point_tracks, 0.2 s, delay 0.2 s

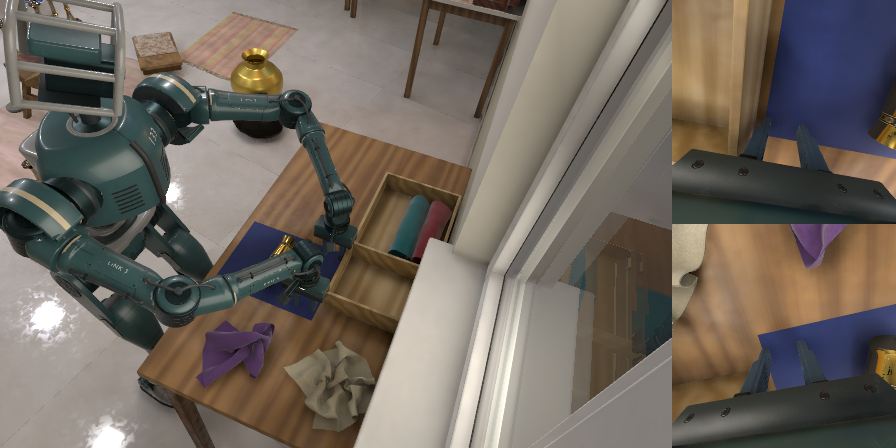R -81 211 1236, -7 66 75, -92 -33 20, 36. L -7 84 1352, -6 65 76, -92 -34 21, 36. Base. Camera 1102, 6 -65 -76
0: (305.2, 277.0, 1.147)
1: (313.9, 307.0, 1.231)
2: (294.6, 299.3, 1.242)
10: (335.4, 225.3, 1.261)
11: (323.9, 248.8, 1.358)
12: (341.6, 255.6, 1.346)
base: (0.000, 0.000, 0.000)

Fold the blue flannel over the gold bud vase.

0: (305.3, 278.1, 1.148)
1: (314.0, 307.8, 1.233)
2: (294.8, 300.0, 1.244)
10: (335.5, 225.8, 1.263)
11: (324.0, 249.3, 1.360)
12: (341.7, 256.1, 1.348)
